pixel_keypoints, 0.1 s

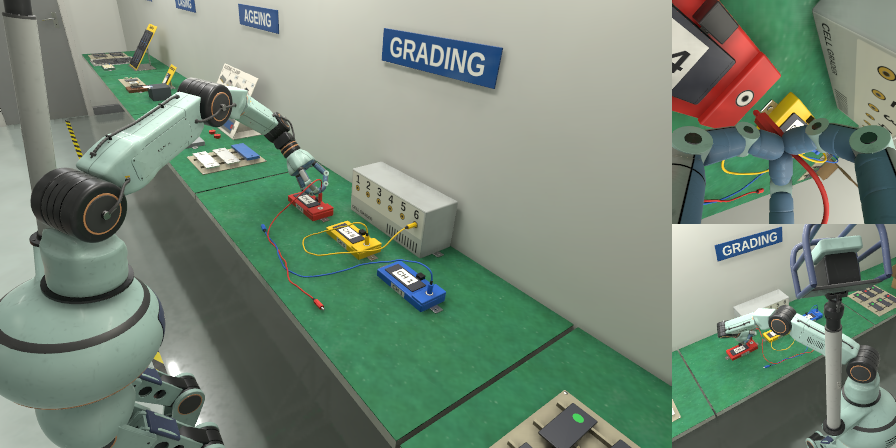R -49 -99 1355, 58 82 0, 58 -42 -70, 2, tips 0 -9 130, 9 2 133, -9 2 133. Base. Camera 686, 2 -86 -50

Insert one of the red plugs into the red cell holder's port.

R462408501483455499485452504t500502499i491497494m509498495 B500500500
